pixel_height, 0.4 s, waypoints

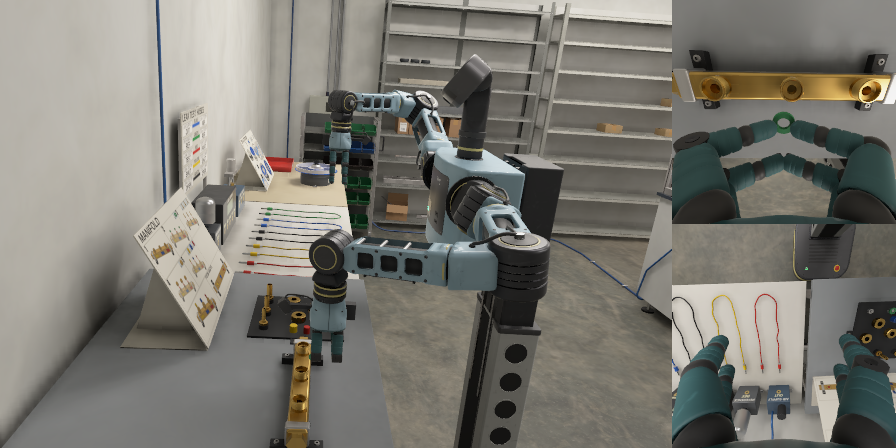R 28 339 1576, 0 100 0, 0 0 -100, 112, tips 19 -66 131, 19 66 131, -19 66 131, -19 -66 131. L 15 541 860, -1 100 1, -3 -1 100, 10, tips 19 13 109, 19 -14 109, -19 -6 108, -19 6 108. Base. Camera 639, 2 30 95, 100 -7 0

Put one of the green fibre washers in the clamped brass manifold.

R337174300 L319383098499500500490t500496498i500508495m500504497r500496497 B500500500
